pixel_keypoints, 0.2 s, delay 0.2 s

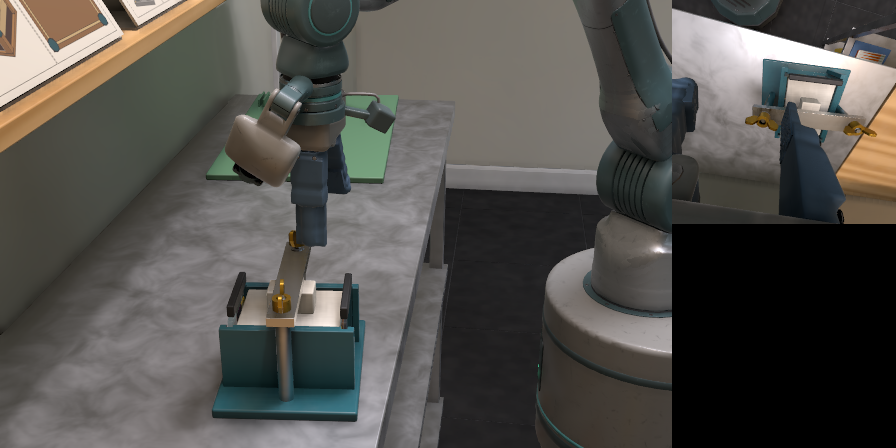R -25 9 1018, 0 91 42, -24 41 -88, 90. Base. Camera 574, -2 -91 -41

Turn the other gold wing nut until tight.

R472349514489474512462536514 B500500500
